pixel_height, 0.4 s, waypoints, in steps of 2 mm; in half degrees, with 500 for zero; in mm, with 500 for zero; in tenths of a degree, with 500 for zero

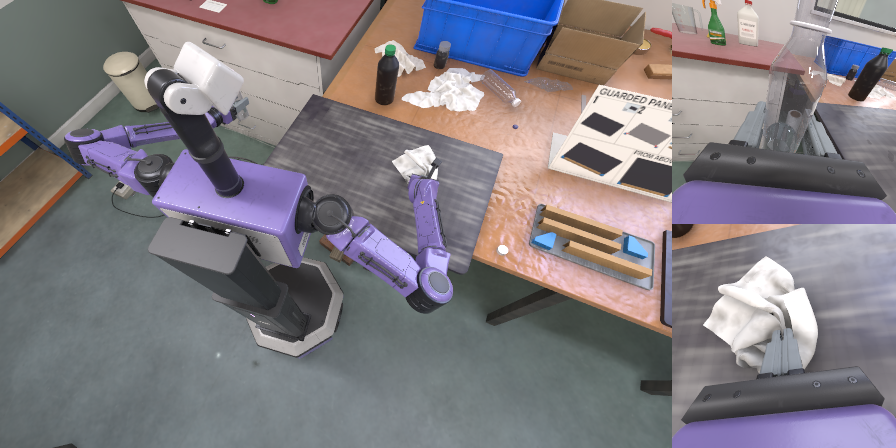R 287 968 657, 23 69 69, 94 2 -34, 3. L -409 861 981, 55 14 82, 83 0 -56, 50. Base. Camera 1823, -3 90 44, 100 4 0

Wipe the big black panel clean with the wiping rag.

R461193425500535499497 L239098481500500500494 B500500500
